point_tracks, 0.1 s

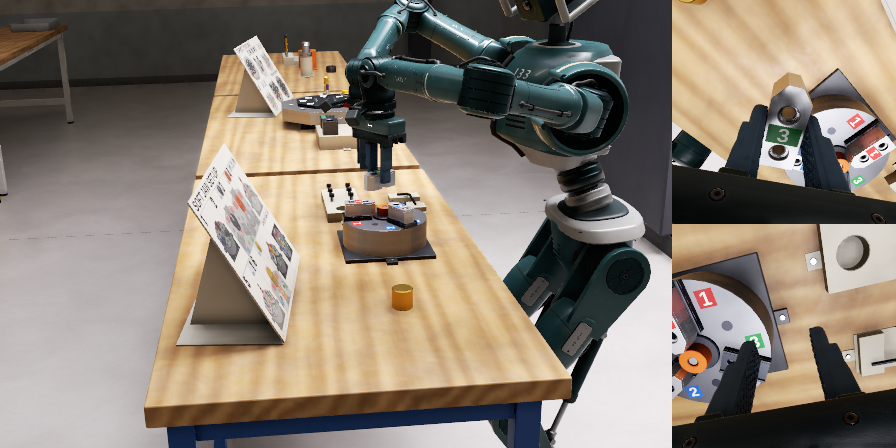R 64 -148 2056, 2 95 32, -9 -32 94, 42. L 87 -98 1767, 2 95 32, -63 -23 74, 28. Base. Camera 692, -2 -95 -32
0: (361.4, 109.7, 2.018)
1: (363.6, 163.4, 2.027)
2: (360.5, 156.9, 2.085)
10: (377.7, 115.8, 1.729)
11: (370.3, 172.1, 1.784)
12: (386.0, 176.7, 1.749)
base: (0.000, 0.000, 0.000)

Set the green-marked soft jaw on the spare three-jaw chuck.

0: (363.2, 101.3, 2.068)
1: (365.4, 153.8, 2.078)
2: (362.3, 147.6, 2.136)
10: (382.5, 116.4, 1.788)
11: (378.8, 172.1, 1.833)
12: (386.2, 173.8, 1.820)
